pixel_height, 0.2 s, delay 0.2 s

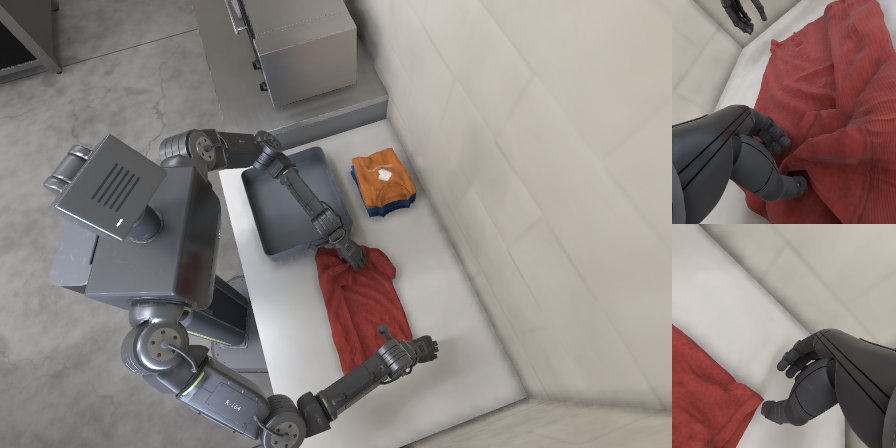R 176 1124 98, 1 100 0, 95 0 33, 37, tips 13 15 105, 18 64 105, 3 64 105, -10 64 102, -23 66 92. L -15 1182 368, 0 100 0, -78 0 63, 36, tips 13 -15 105, 17 -64 105, 4 -64 105, -11 -64 102, -23 -65 91. Base. Camera 1208, -5 92 40, 100 5 0

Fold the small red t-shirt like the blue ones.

R416346084500500500501t500500500i500500500m500500500r500500500l500500500 L349260045500497500501t500500500i500499500m500500499r500500500l499501501 B500500500
